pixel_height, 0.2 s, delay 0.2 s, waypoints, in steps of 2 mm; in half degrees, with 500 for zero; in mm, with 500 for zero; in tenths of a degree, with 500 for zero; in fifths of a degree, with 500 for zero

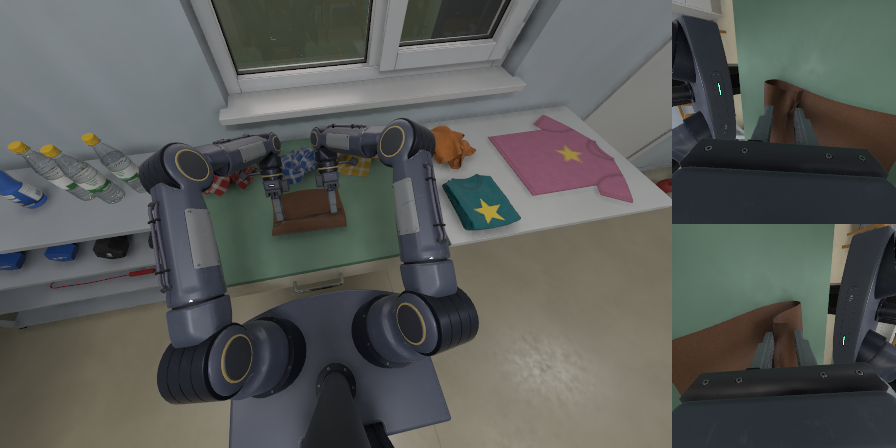R -10 635 424, 12 72 -68, 12 -69 -71, 28. L -184 635 393, 12 72 -68, -13 69 71, 28. Base. Head -10 60. Camera 1432, 0 87 49, 100 0 0

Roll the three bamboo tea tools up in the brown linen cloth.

R331201406506500501506 L279208406502500500505 B500500500
